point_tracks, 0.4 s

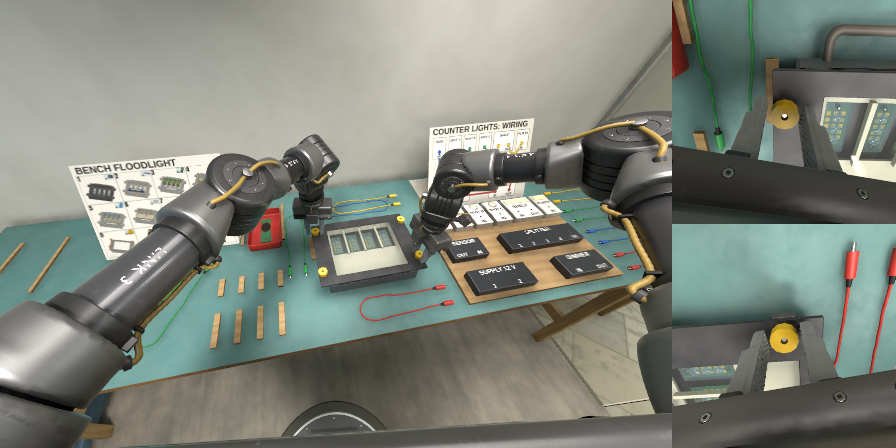R 248 87 719, 0 68 74, 34 69 -64, 31. L -67 20 780, 0 68 74, 100 0 -1, 31. Base. Camera 1532, 0 -67 -74
0: (431.1, 225.1, 0.631)
1: (414.4, 245.9, 0.735)
2: (424.2, 259.3, 0.702)
10: (311.3, 201.4, 0.692)
11: (322.1, 229.3, 0.780)
12: (306.1, 229.2, 0.780)
base: (0.000, 0.000, 0.000)

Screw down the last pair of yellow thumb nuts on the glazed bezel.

0: (431.0, 225.1, 0.631)
1: (410.4, 250.4, 0.724)
2: (428.2, 254.5, 0.714)
10: (311.5, 201.2, 0.691)
11: (319.4, 224.3, 0.793)
12: (308.9, 233.9, 0.766)
